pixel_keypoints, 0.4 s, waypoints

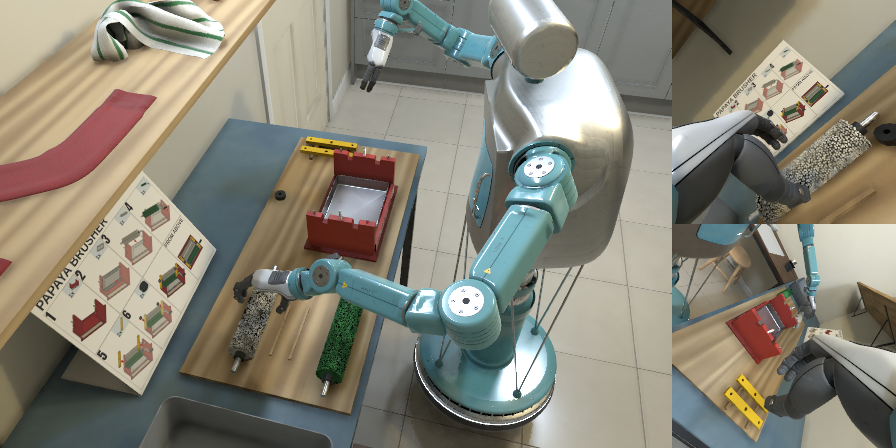R 94 -397 1576, -27 61 74, -27 69 -67, 35, tips 15 22 125, 21 72 125, 4 72 125. L -162 170 1228, -31 61 73, 92 38 8, 70, tips 15 -4 124, 21 -89 125, 4 -89 125. Base. Camera 1086, -2 -70 -71

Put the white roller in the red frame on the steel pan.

R547233500535279502530296498t500500500i500500501m500500500 L431592539437644536400623536t500500500i500500499m500500500 B500500500
